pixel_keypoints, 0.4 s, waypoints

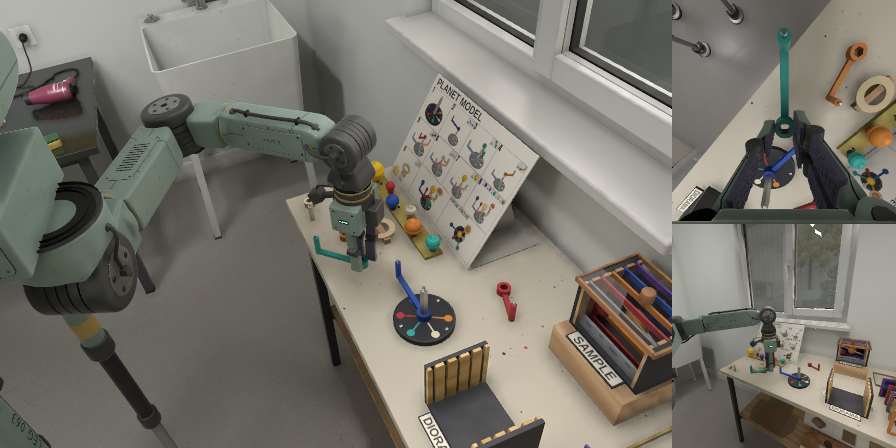R 45 59 1002, 11 74 67, 46 -63 62, 23. Base. Camera 801, -11 -74 -66

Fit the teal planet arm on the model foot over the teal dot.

R539473458544562460543540462 B500500500
